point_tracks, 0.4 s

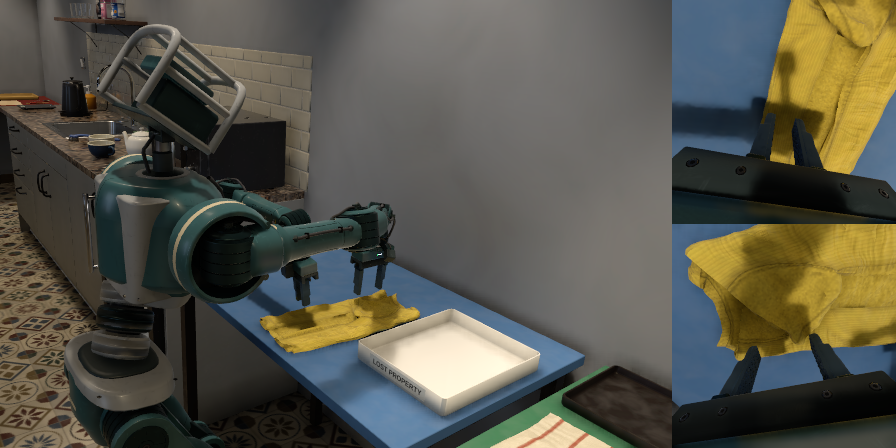R 87 169 1588, -11 92 37, -80 14 -59, 64. L -85 189 1504, 6 91 41, 51 32 -80, 23. Base. Camera 1507, 5 -95 -31
0: (372.9, 245.2, 1.544)
1: (378.9, 282.6, 1.613)
2: (355.1, 289.0, 1.564)
10: (297.5, 255.2, 1.455)
11: (305.7, 300.7, 1.486)
12: (297.9, 293.6, 1.521)
base: (0.000, 0.000, 0.000)

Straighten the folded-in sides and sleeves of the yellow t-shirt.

0: (365.8, 248.6, 1.569)
1: (371.2, 284.6, 1.641)
2: (347.6, 291.0, 1.592)
10: (299.0, 260.1, 1.468)
11: (307.5, 305.0, 1.500)
12: (299.7, 297.8, 1.534)
